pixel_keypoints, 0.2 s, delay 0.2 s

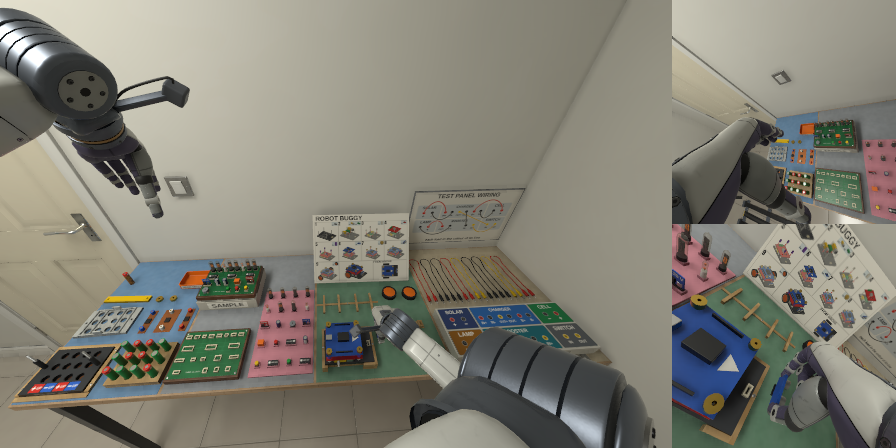R 138 350 728, 5 82 57, -6 -57 82, 24, tips 15 20 124, 15 73 125, 6 45 62, -10 43 56, -22 42 51. L -335 -48 412, 0 82 57, 61 46 -65, 96, tips 15 12 123, 21 -106 124, 4 -106 125, -13 -107 122, -28 -104 102. Base. Camera 786, 0 -82 -57

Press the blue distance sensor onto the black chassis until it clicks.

R534634492533674501532660484t502524494i503476493m500500500r500501500l501499500 L282356501321479501316443501 B500500500
